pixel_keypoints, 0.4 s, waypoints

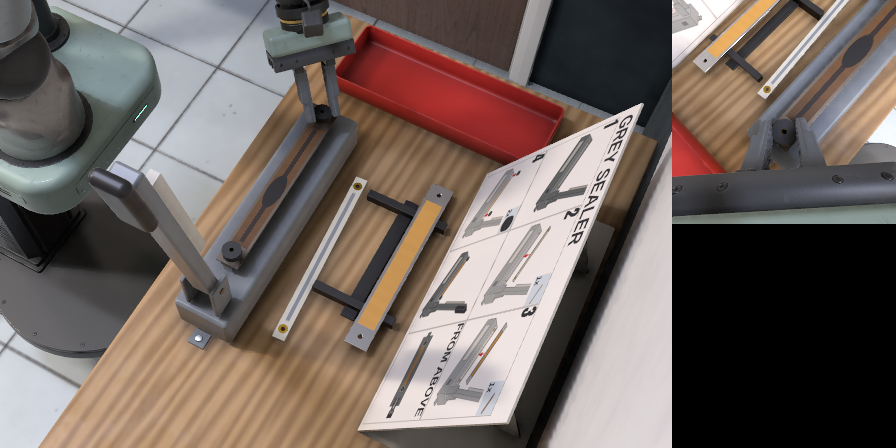R -19 -157 1233, 17 86 47, -95 27 -16, 24. Camera 1097, 0 -49 -87

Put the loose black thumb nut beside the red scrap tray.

R470195494493319492479325496
